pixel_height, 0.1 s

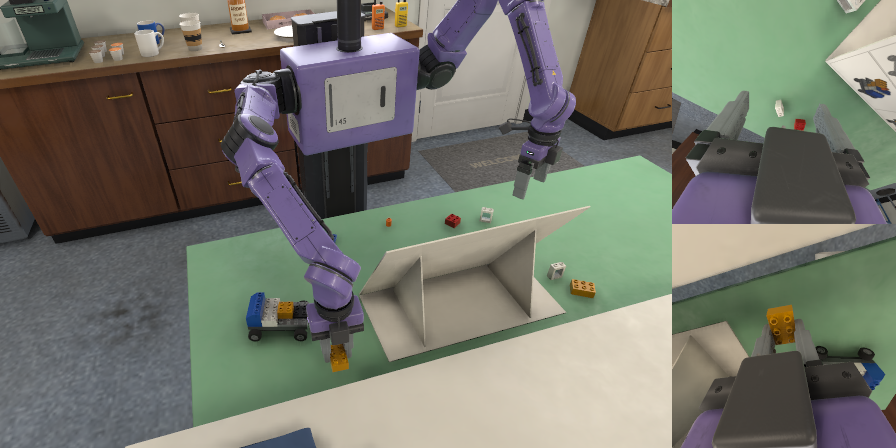R -22 725 531, 0 100 0, -98 0 -21, 31. L 463 626 941, 0 100 0, -73 0 -69, 94. Base. Camera 787, -2 62 79, 100 3 0

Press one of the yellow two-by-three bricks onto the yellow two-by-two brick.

R328325118501481500489 L529183162 B500500500
